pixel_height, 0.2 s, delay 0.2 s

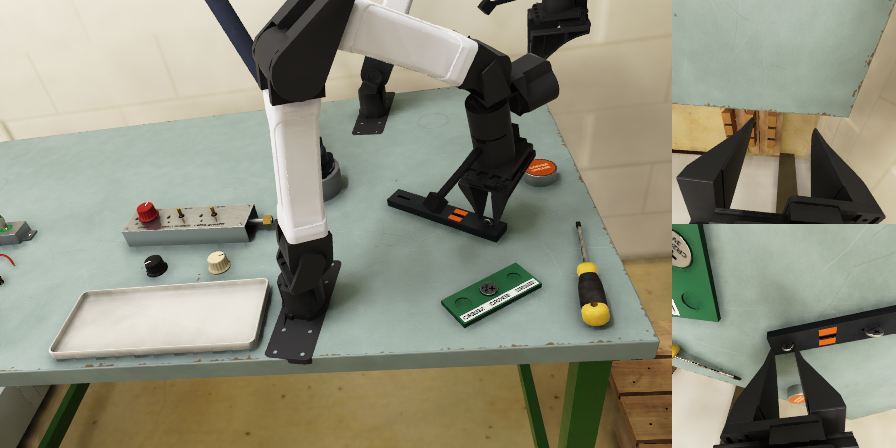R 145 558 697, 16 97 18, -75 0 66, 26. L 315 484 1091, 2 100 -2, 20 1 98, 75. Camera 598, -10 61 79, 99 17 0

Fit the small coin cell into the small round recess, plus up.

R485220027500498501500 L531055114
